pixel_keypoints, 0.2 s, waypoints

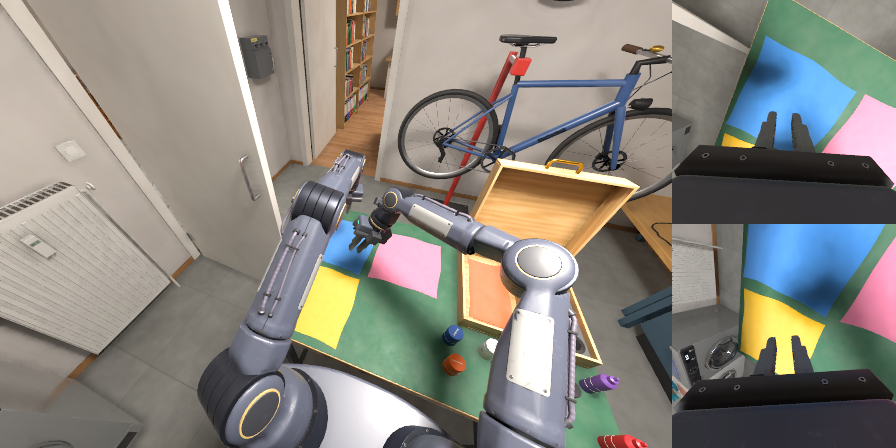R 66 78 741, -47 63 62, 88 31 35, 20. L 29 -54 872, -9 61 79, 100 4 8, 20. Base. Head 20 45. Camera 1601, 0 -71 -71

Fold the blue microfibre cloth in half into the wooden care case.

R540499500 L510444500 B504551536
